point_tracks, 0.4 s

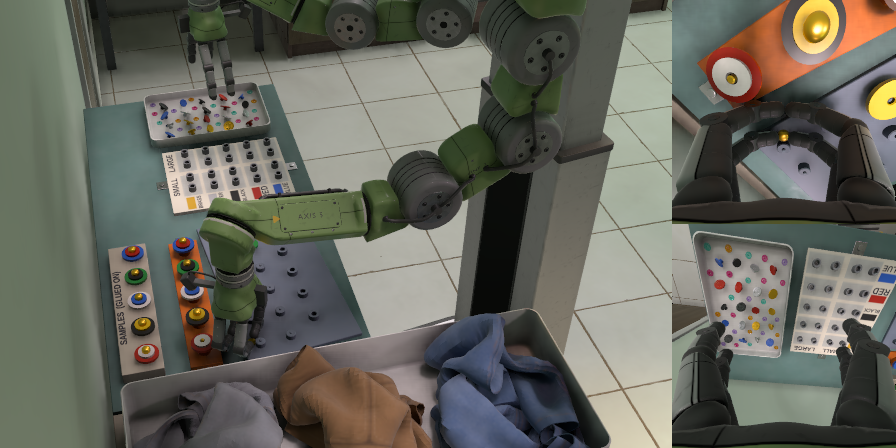R -252 -303 1918, 0 76 65, 38 60 -70, 126, tips 18 -74 147, 18 74 147, -18 74 147, -18 -74 147. L -157 195 1577, 0 76 65, 25 -62 74, 0, tips 18 9 131, 18 -8 131, -18 -13 130, -18 13 130. Base. Camera 1174, 0 -76 -65
0: (204.6, 18.1, 1.840)
1: (199.4, 54.7, 1.969)
2: (220.7, 90.1, 1.866)
3: (0.018, -0.074, 0.147)
4: (0.018, 0.074, 0.147)
5: (-0.018, 0.074, 0.147)
6: (-0.018, -0.074, 0.147)
10: (235.6, 288.9, 1.499)
11: (242.2, 336.7, 1.584)
12: (238.2, 345.5, 1.569)
13: (0.018, 0.009, 0.131)
14: (0.018, -0.008, 0.131)
15: (-0.018, -0.013, 0.130)
16: (-0.018, 0.013, 0.130)
base: (0.000, 0.000, 0.000)

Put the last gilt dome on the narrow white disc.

0: (204.5, 18.1, 1.840)
1: (199.3, 54.8, 1.969)
2: (220.5, 90.1, 1.866)
10: (235.6, 287.6, 1.497)
11: (242.3, 335.5, 1.582)
12: (238.3, 344.3, 1.567)
13: (0.018, 0.006, 0.129)
14: (0.018, -0.002, 0.129)
15: (-0.018, -0.010, 0.129)
16: (-0.018, 0.010, 0.129)
